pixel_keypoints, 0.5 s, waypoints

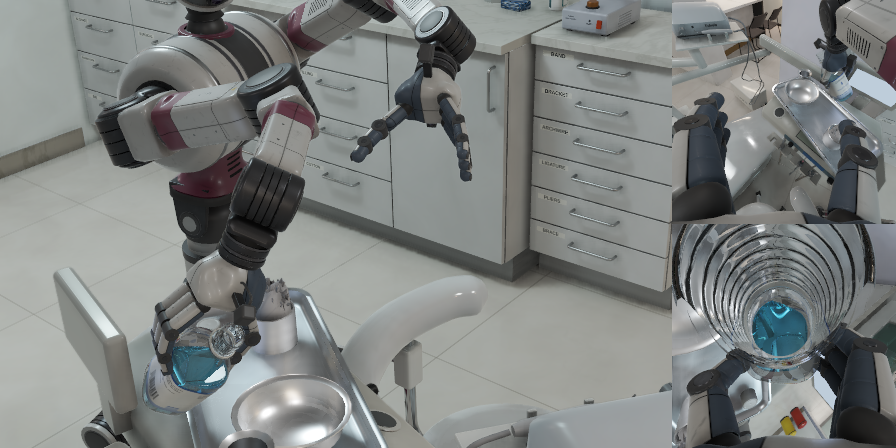R -175 166 1249, -41 86 32, -84 -22 -50, 63, tips 0 -42 145, 23 39 146, 0 38 147, -23 34 147. L 105 -93 1377, -25 80 -54, -95 -9 31, 126, tips 0 76 145, 23 -74 147, 0 -74 147, -23 -74 147. Camera 814, -6 -89 -45

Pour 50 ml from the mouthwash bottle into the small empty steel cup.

R375515514386653500335653505t500520496i500488498m500486498r500493499 L592302501524391501627403500
